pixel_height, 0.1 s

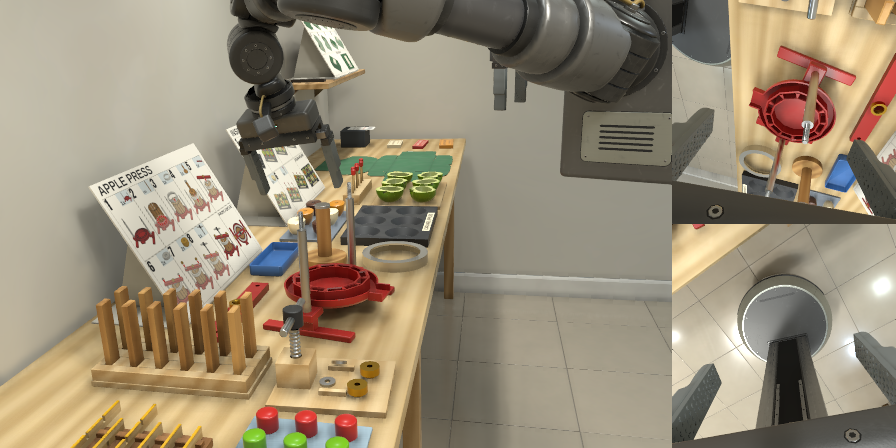R 318 146 1217, 0 100 0, 53 0 85, 110. L -66 222 954, 21 94 27, -94 13 31, 110. Base. Camera 511, -1 29 96, 100 5 0

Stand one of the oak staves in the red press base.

R510099365 L287179297488498508500
